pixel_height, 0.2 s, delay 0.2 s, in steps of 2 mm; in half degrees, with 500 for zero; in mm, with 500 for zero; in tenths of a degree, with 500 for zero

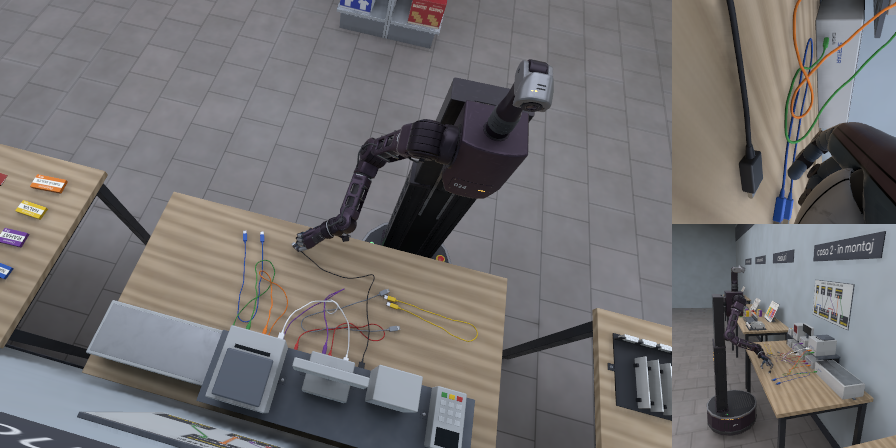R -51 1373 587, -60 68 42, -60 -5 -80, 38, tips 13 4 98, 13 72 96, 5 37 62, -8 34 55, -18 33 50. Base. Camera 2210, 5 90 43, 100 -6 0

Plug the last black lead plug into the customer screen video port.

R296242423502509495479t501519491i502482492m500500498r500500499l500500498 B500500500
